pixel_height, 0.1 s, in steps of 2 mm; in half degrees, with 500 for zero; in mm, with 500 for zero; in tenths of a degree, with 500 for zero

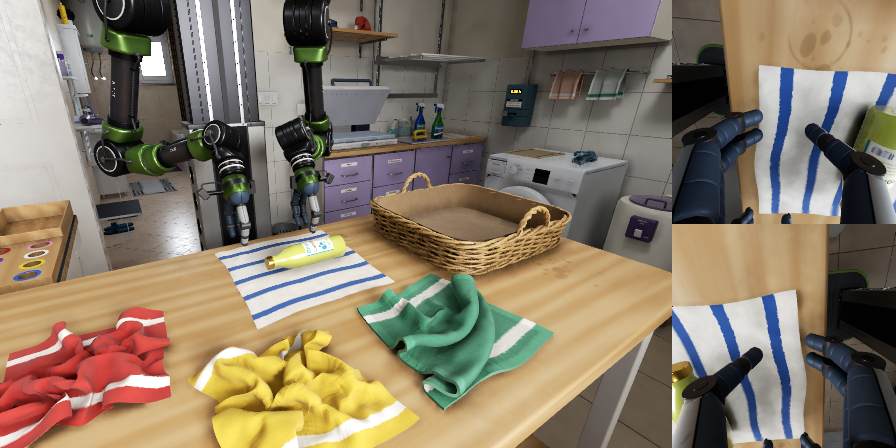R -236 336 790, 0 100 0, -51 0 86, 46, tips 0 -32 146, 12 31 147, -12 31 147. L -77 336 870, 0 100 -1, 51 -1 -86, 46, tips 0 32 145, 12 -31 147, -12 -31 146. Base. Camera 1263, 0 36 93, 100 0 0

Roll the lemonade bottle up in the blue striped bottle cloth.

R240238458500500500499t500500500i500500501m500500501 L307226458500500500501t500500500i500500500m500500500 B500500500
